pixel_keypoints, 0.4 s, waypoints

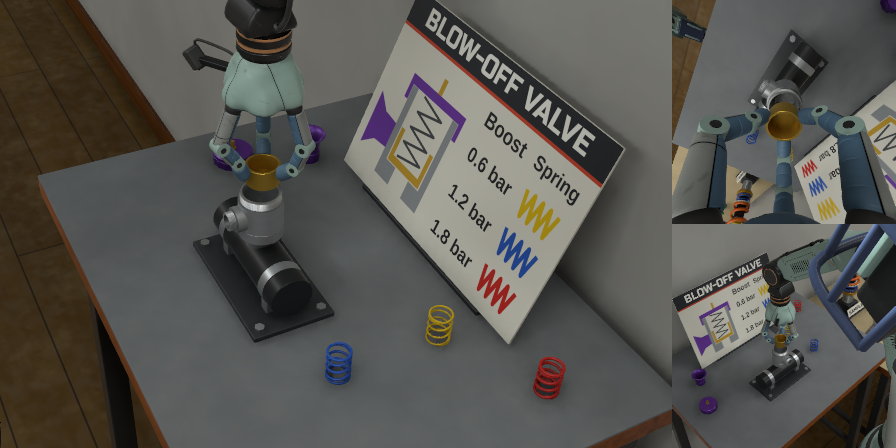R -85 -71 1136, -5 77 63, 83 -32 46, 35, tips 0 -26 145, 22 13 145, -21 12 145. Base. Camera 857, 5 -77 -63

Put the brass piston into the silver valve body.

R424288509410426511439410506t500523489i473484484m526485484 B500501500
